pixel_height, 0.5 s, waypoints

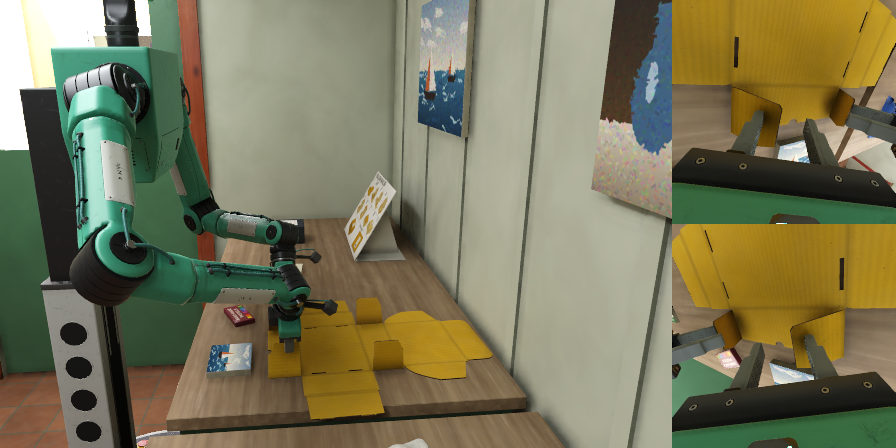R -116 589 1116, -8 84 54, 12 55 -83, 51. L -134 592 1262, 8 84 -53, 11 -54 -84, 50. Base. Camera 668, 0 27 96, 100 1 0

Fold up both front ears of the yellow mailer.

R287349036506501501500 L286326034494500499500 B500500500
